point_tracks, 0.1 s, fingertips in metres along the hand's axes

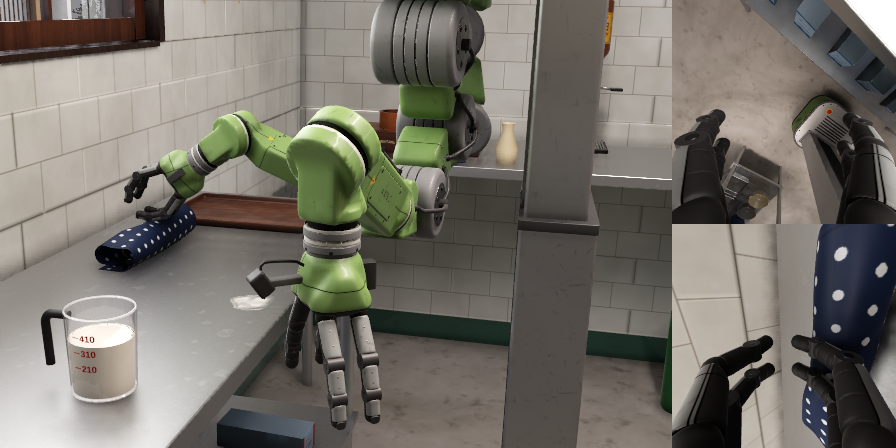R -385 -40 1651, -79 51 33, 56 82 7, 20, tips 18 -19 147, 18 16 146, -18 17 146, -18 -19 147. L -7 171 908, -2 96 26, -36 -25 90, 126, tips 18 74 147, 18 -74 147, -18 -74 147, -18 74 147. Base. Camera 484, 2 -97 -26
0: (184.7, 170.6, 1.611)
1: (134.2, 194.6, 1.650)
2: (145.8, 211.2, 1.653)
3 thumb: (0.018, -0.019, 0.147)
4 index: (0.018, 0.016, 0.146)
5 middle: (-0.018, 0.017, 0.146)
6 ring: (-0.018, -0.019, 0.147)
10: (330.4, 276.0, 0.877)
11: (306.2, 354.6, 0.974)
12: (354.3, 411.4, 0.843)
13 thumb: (0.018, 0.074, 0.147)
14 index: (0.018, -0.074, 0.147)
15 middle: (-0.018, -0.074, 0.147)
16 ring: (-0.018, 0.074, 0.147)
base: (0.000, 0.000, 0.000)

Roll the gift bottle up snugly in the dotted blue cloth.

0: (171.1, 173.9, 1.621)
1: (120.4, 196.6, 1.659)
2: (133.7, 215.5, 1.662)
3 thumb: (0.018, -0.020, 0.146)
4 index: (0.018, 0.023, 0.148)
5 middle: (-0.018, 0.022, 0.148)
10: (329.7, 275.9, 0.877)
11: (305.6, 354.5, 0.974)
12: (353.7, 411.2, 0.843)
